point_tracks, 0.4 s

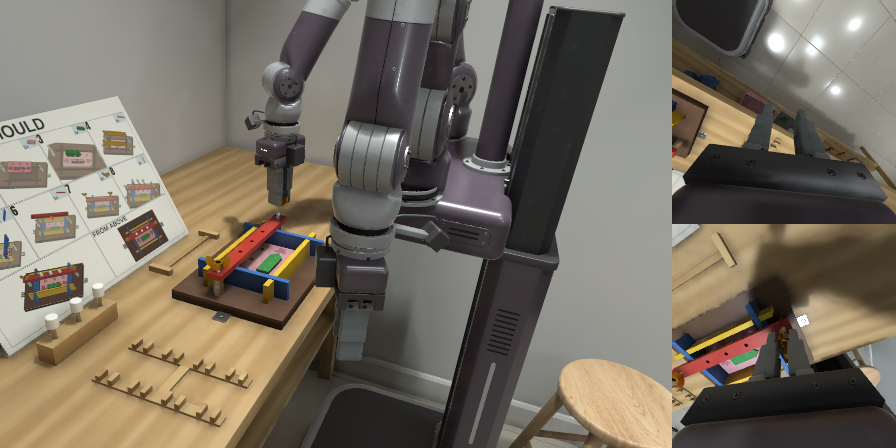R -113 -54 991, -8 90 43, 55 -32 77, 16. L 13 135 587, -10 90 42, 9 43 -90, 32. Base. Camera 494, 9 -90 -43
0: (280.2, 137.4, 0.940)
1: (272.6, 198.6, 0.977)
2: (283.9, 193.6, 1.005)
10: (358.6, 247.6, 0.536)
11: (349.0, 351.6, 0.563)
12: (344.0, 323.5, 0.610)
base: (0.000, 0.000, 0.000)

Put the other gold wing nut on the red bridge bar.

0: (280.1, 147.2, 0.946)
1: (274.8, 206.4, 0.990)
2: (281.1, 203.5, 1.005)
10: (358.2, 247.6, 0.536)
11: (348.6, 351.6, 0.563)
12: (343.6, 323.6, 0.610)
